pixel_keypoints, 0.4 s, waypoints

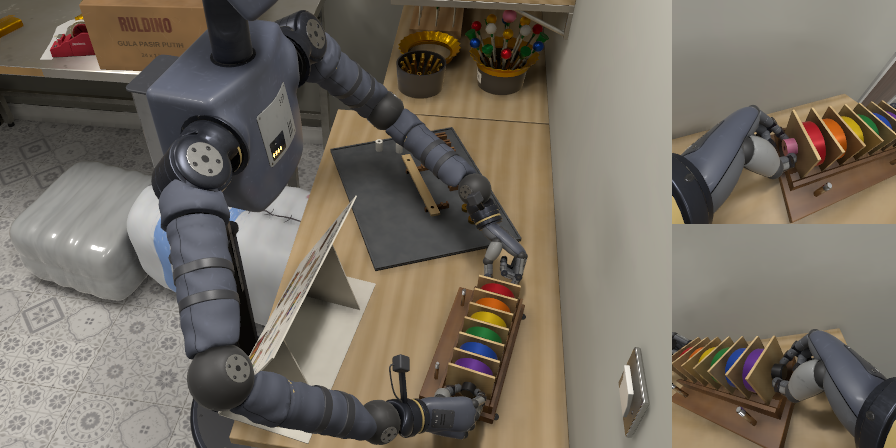R 247 316 1245, 41 -10 91, 91 15 -39, 11, tips 15 29 124, 15 66 125, 6 44 70, -10 40 63, -21 40 56. L 354 136 1426, -24 97 1, -92 -23 32, 10, tips 16 -29 124, 16 -65 125, 7 -44 71, -9 -40 63, -21 -40 56. Base. Camera 1170, -4 -72 -69

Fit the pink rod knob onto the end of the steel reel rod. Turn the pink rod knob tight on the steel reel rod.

R623787496624744497634751503t501509497i501490497m500500495r500500496l500501497 L653511517657593502665591500t500480494i503523492m500500496r500500496l500500498 B500500500
